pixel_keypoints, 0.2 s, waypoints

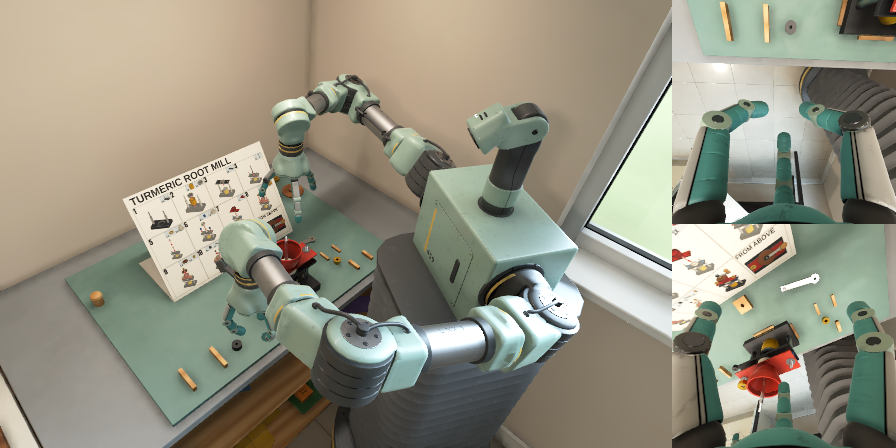R -121 -69 1192, -6 75 66, 97 20 -13, 142, tips 0 -82 147, 71 41 147, -71 41 147. L -162 208 901, -6 74 67, 21 -64 74, 41, tips 0 28 147, 25 -14 147, -25 -14 147. Base. Camera 986, 6 -74 -67

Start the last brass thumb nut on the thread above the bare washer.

R452399504427447503479462504t500512500i491495500m510495500 Lt500500500i500500500m500500500 B500500500
